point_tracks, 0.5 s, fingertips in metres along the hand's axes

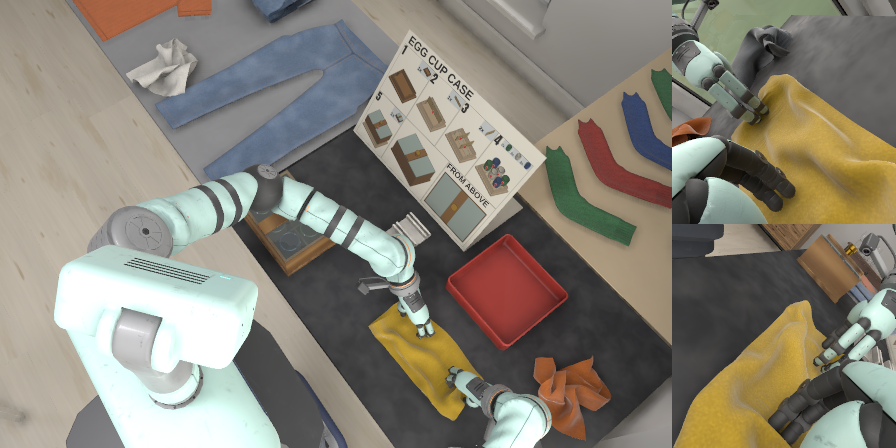R 254 344 1176, -2 41 91, -59 -74 32, 27, tips 12 20 104, 18 59 105, 3 60 105. L 165 214 1243, 3 45 89, -63 -69 37, 43, tips 13 -12 104, 18 -68 105, 4 -68 105. Base. Camera 1228, 0 -43 -90
0: (472.6, 381.3, 1.067)
1: (466.4, 400.3, 1.169)
2: (451.1, 381.2, 1.184)
3 thumb: (0.012, 0.020, 0.104)
4 index: (0.018, 0.059, 0.105)
5 middle: (0.003, 0.060, 0.105)
10: (416.4, 303.8, 1.136)
11: (401.2, 311.1, 1.255)
12: (420.9, 333.1, 1.231)
13 thumb: (0.013, -0.012, 0.104)
14 index: (0.018, -0.068, 0.105)
15 middle: (0.004, -0.068, 0.105)
base: (0.000, 0.000, 0.000)

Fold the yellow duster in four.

0: (474.5, 383.1, 1.065)
1: (469.9, 404.3, 1.165)
2: (450.9, 380.5, 1.184)
3 thumb: (0.012, 0.014, 0.104)
4 index: (0.018, 0.065, 0.106)
5 middle: (0.003, 0.065, 0.105)
10: (414.3, 301.6, 1.141)
11: (398.3, 307.9, 1.261)
12: (420.2, 332.3, 1.234)
13 thumb: (0.013, -0.006, 0.104)
15 middle: (0.004, -0.069, 0.105)
